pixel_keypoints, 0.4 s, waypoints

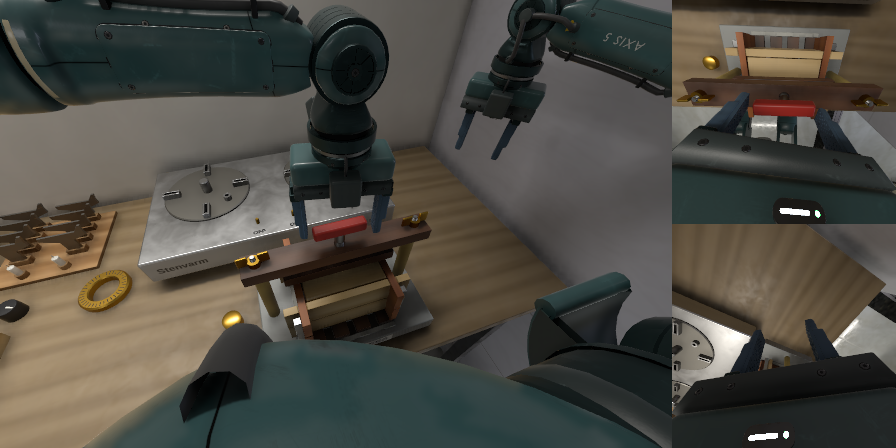R 279 -151 512, 0 67 74, 85 39 -35, 58. L 6 2 370, 0 67 74, 99 -8 8, 92. Base. Head -18 48. Camera 1316, 0 -67 -74

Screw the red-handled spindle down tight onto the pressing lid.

L499331374
